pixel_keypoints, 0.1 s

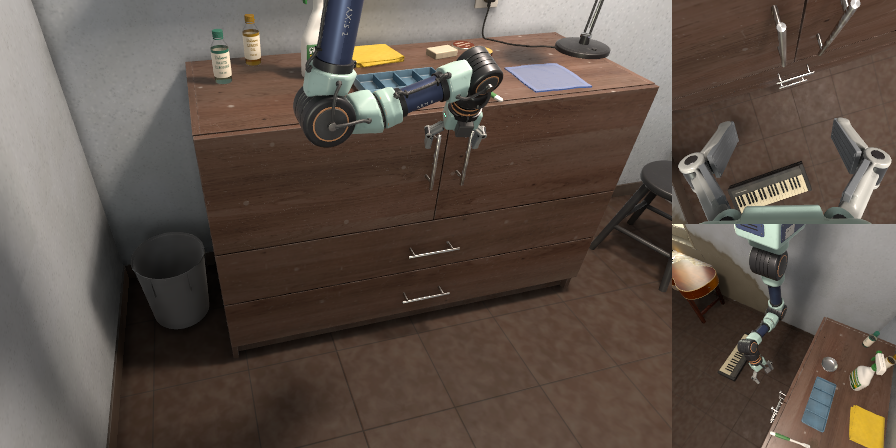R 265 -183 1144, -2 45 89, 100 0 2, 96. Base. Camera 1392, 1 -78 -62

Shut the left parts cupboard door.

done
